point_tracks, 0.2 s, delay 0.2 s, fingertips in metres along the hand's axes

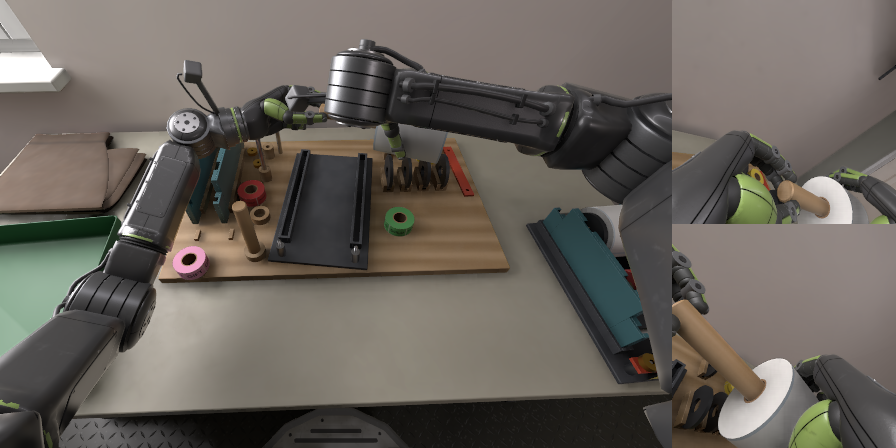R 118 -160 528, 39 38 84, 29 -91 28, 84, tips 15 -2 124, 21 97 125, 4 97 125, -12 98 122, -28 94 107. L -23 -195 555, 96 22 -16, -27 76 -59, 14, tips 14 -32 124, 24 -61 125, 6 -61 125, -10 -43 56, -22 -42 51. Base. Head 0 52. Camera 545, 0 -62 -79
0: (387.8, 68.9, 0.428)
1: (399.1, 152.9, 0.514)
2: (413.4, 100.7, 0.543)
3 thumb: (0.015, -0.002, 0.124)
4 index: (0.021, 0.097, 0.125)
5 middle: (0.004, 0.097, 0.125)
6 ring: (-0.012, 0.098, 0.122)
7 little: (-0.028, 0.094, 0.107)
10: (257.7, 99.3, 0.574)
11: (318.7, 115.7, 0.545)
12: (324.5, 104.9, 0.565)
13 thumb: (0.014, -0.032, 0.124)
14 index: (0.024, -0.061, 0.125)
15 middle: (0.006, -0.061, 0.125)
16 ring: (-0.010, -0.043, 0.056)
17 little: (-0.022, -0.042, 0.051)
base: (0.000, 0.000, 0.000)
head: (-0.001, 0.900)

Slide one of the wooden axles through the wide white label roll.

0: (387.7, 68.0, 0.427)
1: (400.2, 148.4, 0.515)
2: (412.5, 103.5, 0.540)
3 thumb: (0.014, 0.033, 0.122)
4 index: (0.021, 0.083, 0.127)
5 middle: (0.004, 0.087, 0.125)
6 ring: (-0.011, 0.093, 0.123)
7 little: (-0.028, 0.095, 0.108)
10: (285.0, 104.7, 0.565)
11: (349.6, 119.2, 0.540)
12: (352.5, 112.6, 0.551)
13 thumb: (0.018, -0.057, 0.114)
14 index: (0.021, -0.046, 0.119)
15 middle: (0.006, -0.048, 0.119)
17 little: (-0.021, -0.042, 0.051)
